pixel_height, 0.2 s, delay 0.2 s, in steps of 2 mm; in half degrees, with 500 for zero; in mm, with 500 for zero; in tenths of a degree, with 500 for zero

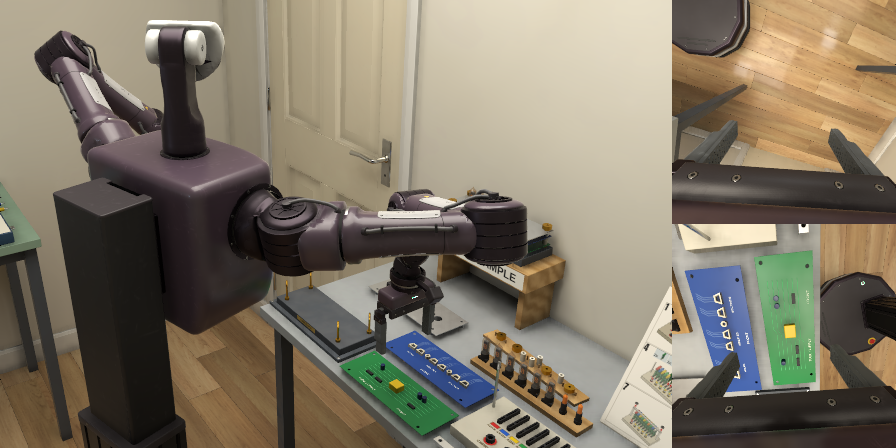R 145 801 1180, 0 100 0, -82 0 -57, 110. L -447 776 1637, 0 100 0, -76 0 65, 110. Base. Camera 1741, 0 42 91, 100 -1 0

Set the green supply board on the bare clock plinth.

R409373438500499500500 L161227483500500500500 B500500500
